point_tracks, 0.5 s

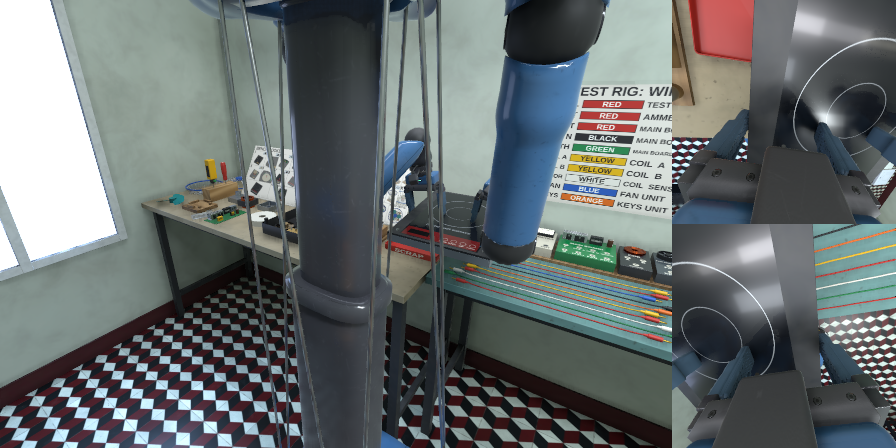R 447 -2 995, -3 84 55, 80 35 -49, 94. L 289 -45 1109, 22 91 36, 77 7 -64, 94. Base. Camera 612, -2 -92 -38
0: (503.7, 184.9, 0.929)
1: (471.5, 215.7, 1.023)
2: (512.1, 229.6, 0.967)
10: (420.9, 173.0, 1.066)
11: (442.9, 209.9, 1.072)
12: (409.6, 208.3, 1.145)
base: (0.000, 0.000, 0.000)

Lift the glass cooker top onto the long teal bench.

0: (500.0, 183.2, 0.933)
1: (467.5, 213.3, 1.028)
2: (507.4, 227.7, 0.974)
10: (423.7, 172.6, 1.059)
11: (446.6, 209.4, 1.064)
12: (412.9, 208.4, 1.138)
base: (-0.005, -0.118, -0.004)
